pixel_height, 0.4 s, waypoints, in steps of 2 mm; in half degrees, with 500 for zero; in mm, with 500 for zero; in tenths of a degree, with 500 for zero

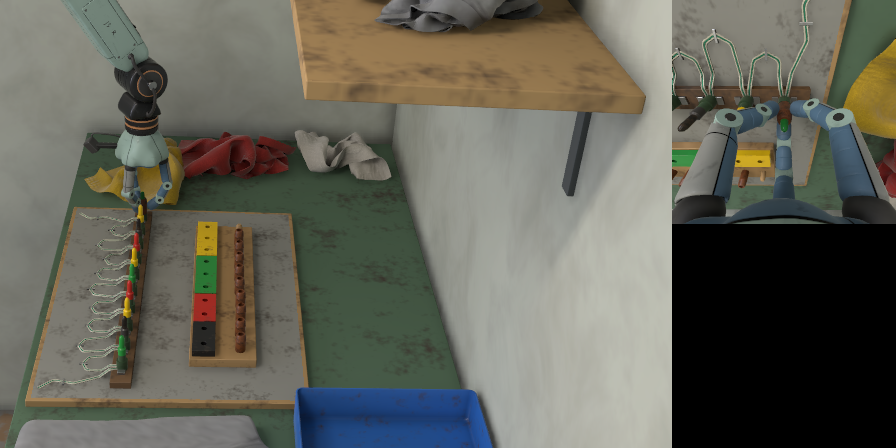R -278 998 1766, 1 100 0, 42 0 91, 15, tips 0 -15 147, 14 8 146, -13 8 147. Base. Camera 1861, 4 50 87, 100 -8 0

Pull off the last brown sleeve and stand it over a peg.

R142197436499499500496t500525485i472483479m528484478 B500500500
